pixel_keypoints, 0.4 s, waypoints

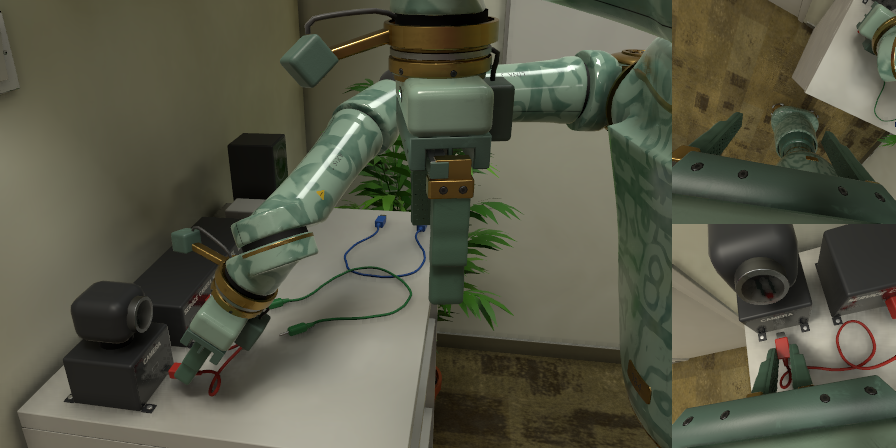R -171 167 720, -52 72 45, 21 -40 89, 17. L 70 13 434, 4 91 41, 2 -41 91, 110. Base. Camera 1280, -4 -91 -41

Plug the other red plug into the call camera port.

R393604504345713514353698493 L601271500 B500500500
